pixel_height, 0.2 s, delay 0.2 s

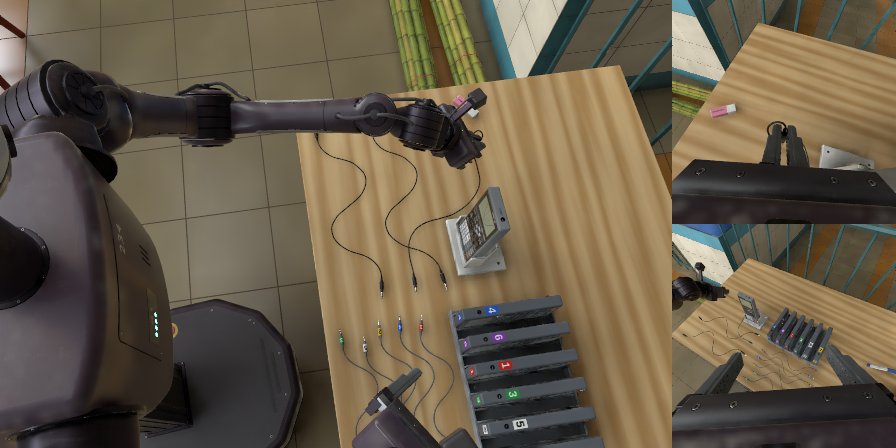R 124 658 22, 52 73 44, 67 -3 -74, 110. L 273 987 542, 64 73 25, 37 -1 -93, 6. Base. Camera 1141, 0 93 36, 100 0 0

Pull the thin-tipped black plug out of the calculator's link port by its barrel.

R449421483500500500500 L465152077498497506494 B500500500
